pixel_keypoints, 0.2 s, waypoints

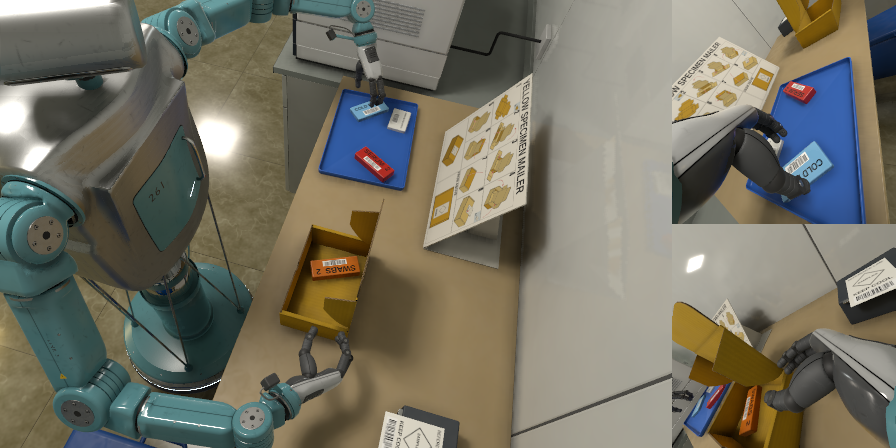R -18 222 907, 9 -73 68, 94 28 19, 40, tips 15 19 124, 21 74 126, 4 74 125. L 88 -380 1335, -7 54 84, -49 -75 44, 72, tips 15 -3 124, 21 -90 125, 4 -90 125. Base. Camera 1843, 7 -54 -84

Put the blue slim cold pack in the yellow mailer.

R484755500477660501503670499t500500500i500500500m500501500 L534252500520288501538321499i500500500m500500500 B500500500
